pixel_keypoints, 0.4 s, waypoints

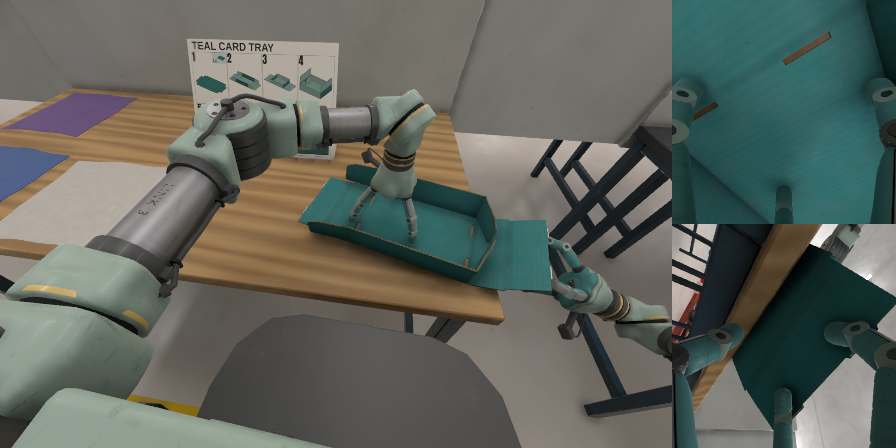R 395 81 543, -88 -48 7, 24 -55 -80, 79, tips 0 -48 147, 42 23 147, -42 23 147. L 121 -20 631, 0 66 75, 43 -68 60, 142, tips 0 82 147, 71 -41 147, -71 -41 147. Base. Head 10 48. Camera 1274, 0 -66 -75

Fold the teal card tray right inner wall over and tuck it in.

R749588468672561478715523464t500500500i499502500m500503500 L556433516557462509537525519t500498500i494505502m507502502
